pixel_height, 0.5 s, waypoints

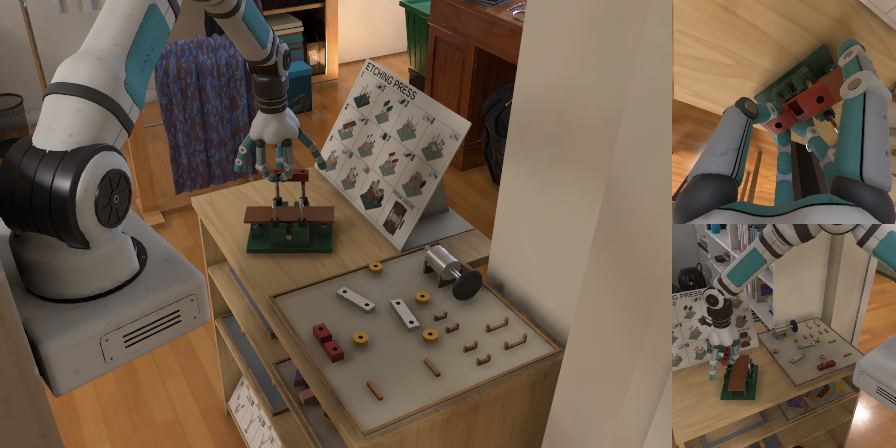R -124 702 1257, 3 100 2, -1 2 -100, 18, tips 0 -19 147, 90 -29 145, 9 13 146, -10 14 145, -89 -29 145. Base. Camera 842, 0 55 83, 100 1 0

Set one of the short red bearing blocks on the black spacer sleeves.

R279176128500500500485t500519489i500500500m505486495r495487496l500500500
